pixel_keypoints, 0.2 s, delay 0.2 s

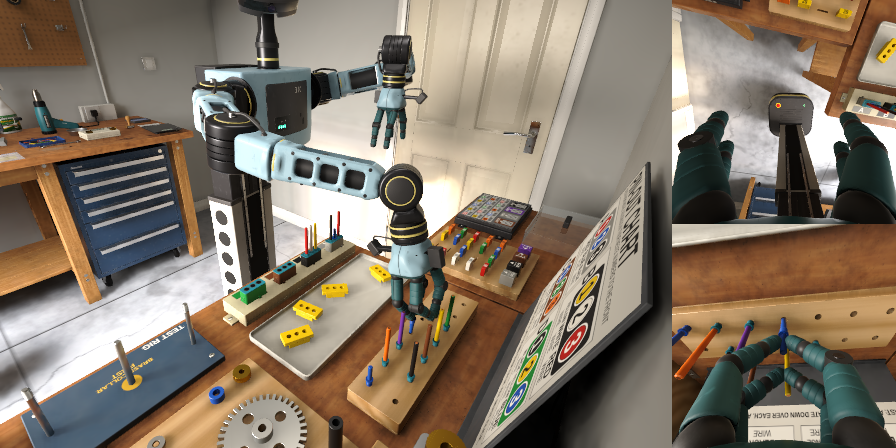R 148 151 586, 21 95 24, 69 -32 65, 2, tips 19 -9 131, 19 9 131, -19 5 125, -19 -5 125. L 148 -240 960, -2 89 46, -48 39 -78, 112, tips 19 66 131, 19 -66 131, -19 -66 131, -19 66 131. Base. Camera 482, 2 -89 -46

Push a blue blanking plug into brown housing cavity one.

R563486481572590485577583480t500508497i500488494m500483489r500517488 L555303500 B500500500
